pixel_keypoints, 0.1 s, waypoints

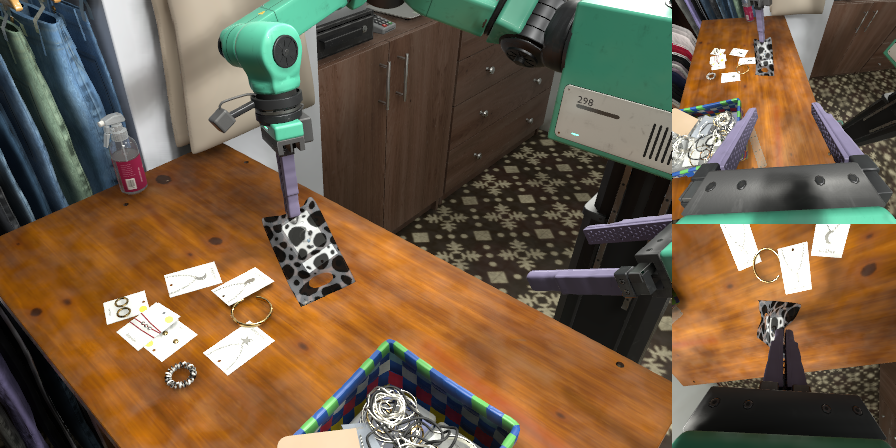R -65 -26 834, 9 88 47, -38 -40 83, 2. L 226 31 539, -43 10 90, 78 -46 43, 80. Camera 602, -2 -80 -60

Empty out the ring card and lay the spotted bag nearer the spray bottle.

R445357498458475500454469496 L854536501761511501699586501
